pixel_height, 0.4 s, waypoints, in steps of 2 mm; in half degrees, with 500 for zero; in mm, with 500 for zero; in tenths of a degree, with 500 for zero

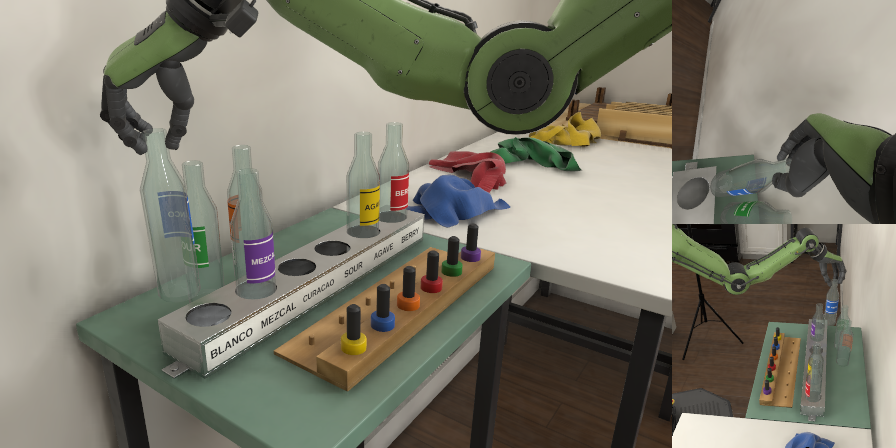R -202 155 625, -6 95 31, -99 -1 -17, 18, tips 15 31 124, 21 63 125, 3 65 125, -13 59 122. Base. Camera 1237, 0 38 92, 100 1 0

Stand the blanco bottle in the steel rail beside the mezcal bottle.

R184151537500493499486t502519494i499488496m501493498 B500500500
